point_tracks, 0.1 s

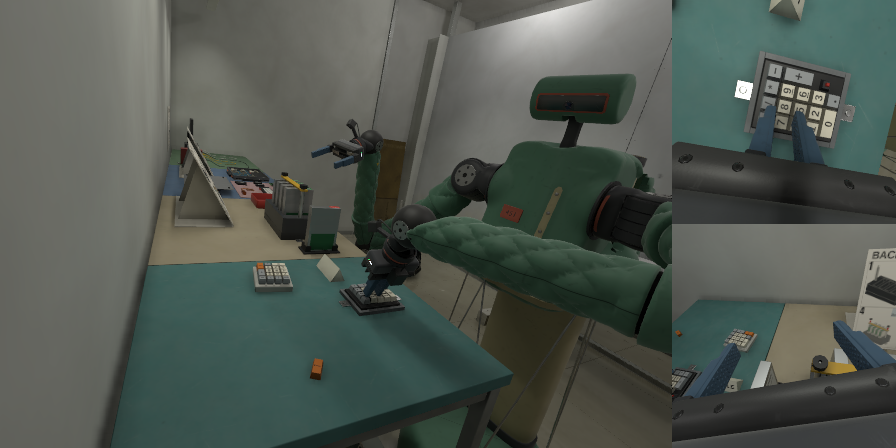R -33 -212 1036, -77 39 -50, -64 -42 65, 110. L 88 157 744, -31 73 61, 90 1 44, 21. Base. Camera 391, 15 -95 -28
0: (352.0, 148.2, 1.096)
1: (337.5, 164.2, 0.993)
2: (313.1, 152.8, 1.078)
10: (394.2, 255.6, 0.671)
11: (379.7, 288.8, 0.753)
12: (365.2, 290.2, 0.735)
base: (0.000, 0.000, 0.000)

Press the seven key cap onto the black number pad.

0: (352.0, 148.2, 1.096)
1: (337.5, 164.2, 0.993)
2: (313.0, 152.8, 1.077)
10: (394.2, 255.8, 0.671)
11: (381.1, 288.8, 0.755)
12: (363.4, 290.5, 0.733)
